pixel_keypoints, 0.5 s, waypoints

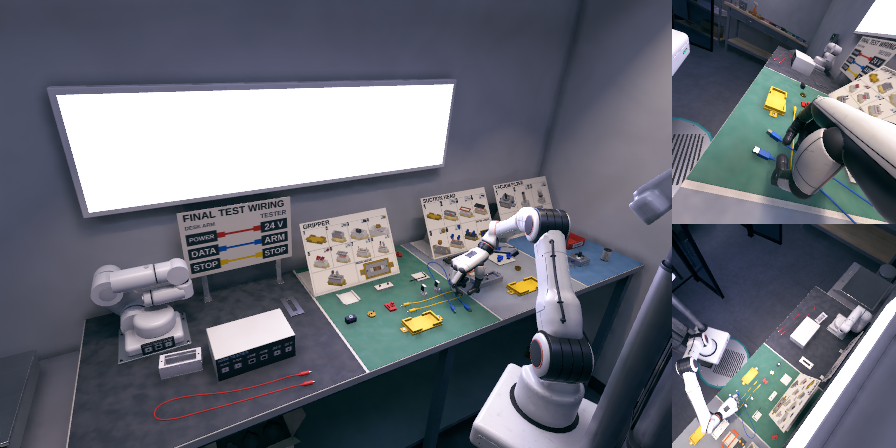R 506 282 1495, -9 98 20, -95 -3 -32, 8, tips 24 46 154, 25 88 156, 9 61 105, -14 57 94, -30 56 84. Base. Camera 921, 2 -91 -42

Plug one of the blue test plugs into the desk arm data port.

R633580496631623496625623495t500499500i500500500m500500499r500500500l500500500
